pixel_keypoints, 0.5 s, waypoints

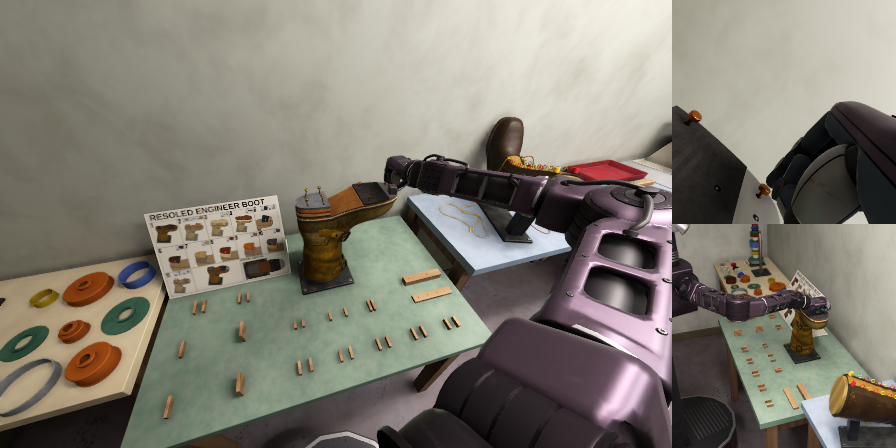R 150 -131 660, -14 31 94, -22 -94 28, 0, tips 18 37 67, 14 40 104, 5 37 63, -9 34 56, -19 32 50. Base. Camera 681, 0 -76 -65

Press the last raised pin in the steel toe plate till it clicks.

R565400508549440507547431507t500499501i500500500m500500500r500500500l500500500 B500500500
